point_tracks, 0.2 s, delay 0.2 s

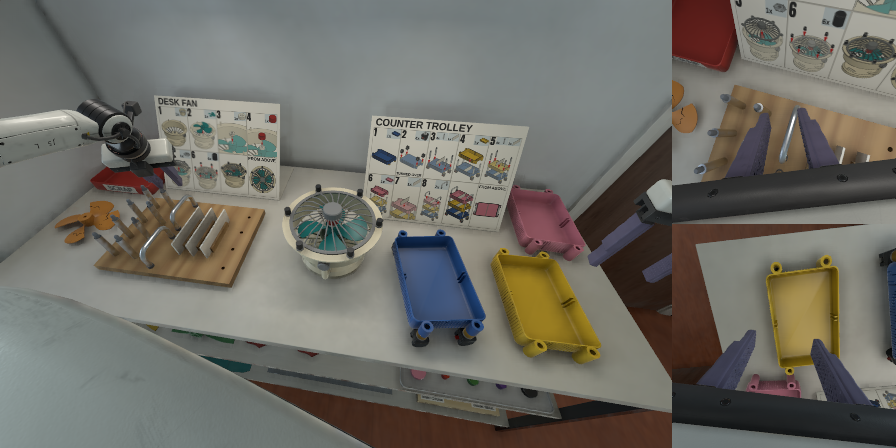R 530 77 471, -1 67 74, -92 -29 26, 75. L -465 -117 715, -17 27 95, 96 -18 22, 38. Base. Head 23 48. Camera 601, 0 -67 -74
0: (690.7, 220.3, 0.382)
1: (655.5, 273.6, 0.459)
2: (592.6, 256.2, 0.484)
10: (145.0, 159.1, 0.601)
11: (179.4, 179.4, 0.721)
12: (156.6, 182.3, 0.708)
base: (0.000, 0.000, 0.000)
head: (0.401, 0.837)

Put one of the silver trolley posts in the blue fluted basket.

0: (690.2, 220.7, 0.383)
1: (655.2, 273.8, 0.460)
2: (592.4, 256.5, 0.484)
10: (131.1, 156.5, 0.625)
11: (165.8, 174.2, 0.747)
12: (143.8, 178.6, 0.733)
